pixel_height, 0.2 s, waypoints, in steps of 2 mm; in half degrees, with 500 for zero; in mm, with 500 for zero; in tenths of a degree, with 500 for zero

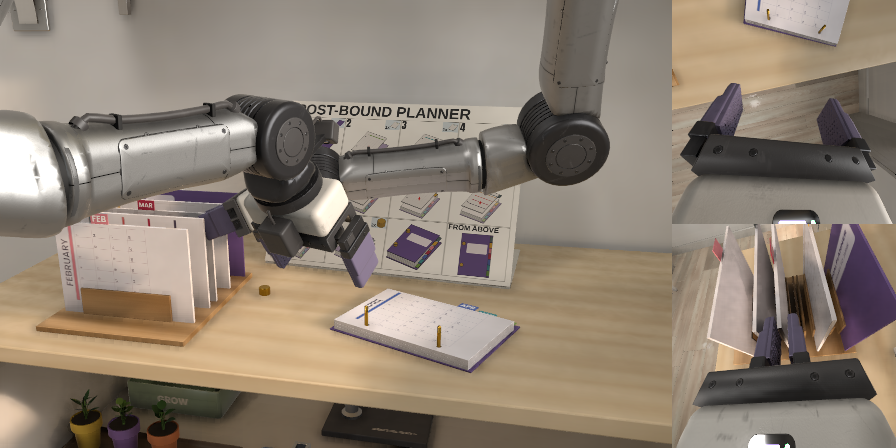R -182 294 972, -89 40 22, 24 0 97, 13. L -17 258 716, 30 85 44, 82 0 -57, 94. Base. Camera 1184, 0 29 96, 100 1 0

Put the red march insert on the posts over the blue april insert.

R205226441500500500500 L322257463 B500500500
